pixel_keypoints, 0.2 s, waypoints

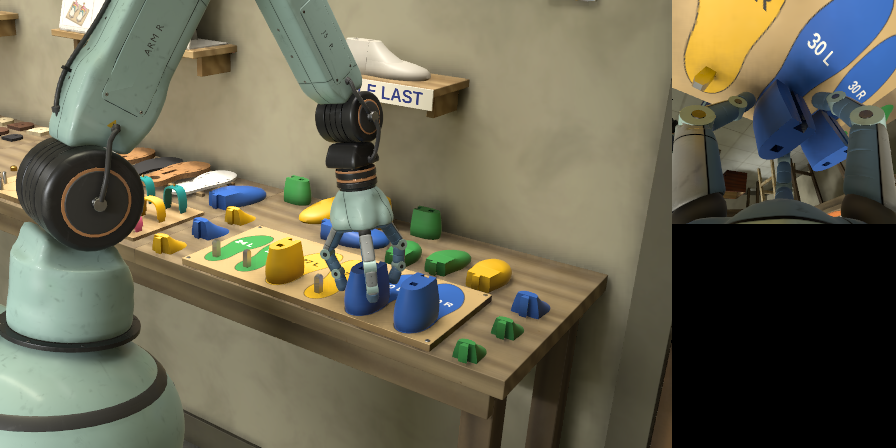R 50 89 1197, 12 96 24, 89 0 -46, 72, tips 0 -44 147, 38 22 146, -38 22 146. Base. Camera 552, 3 -94 -35

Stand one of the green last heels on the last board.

R524453494t500500500i500500500m500500500 B500500500
